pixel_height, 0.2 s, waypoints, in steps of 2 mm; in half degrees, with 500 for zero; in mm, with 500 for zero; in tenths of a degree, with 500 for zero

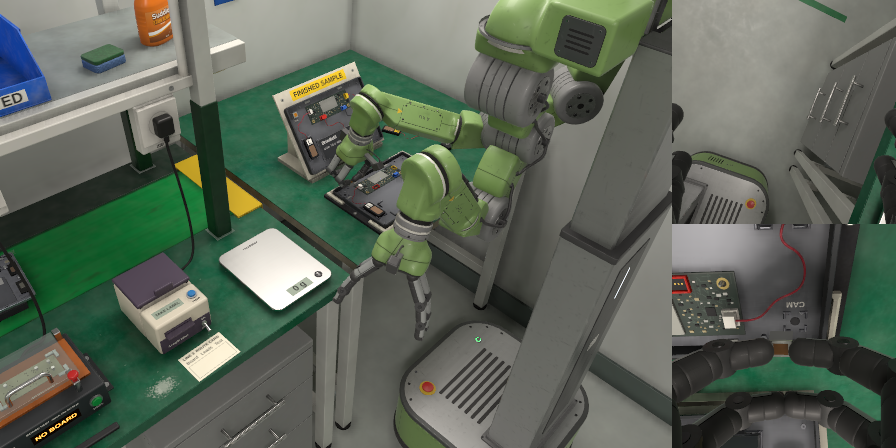R 52 933 1259, -19 96 19, -72 -1 -69, 8, tips 19 -13 131, 18 11 131, -18 6 129, -18 -6 129. L 101 779 679, -25 93 -29, -90 -11 42, 126, tips 18 74 147, 18 -74 147, -18 -74 147, -18 74 147. Base. Camera 1746, 2 65 76, 100 -3 0

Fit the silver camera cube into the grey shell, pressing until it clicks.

R340182400499500501492t500507496i500490495m500495497r500505497 L381309484500500500500 B500500500
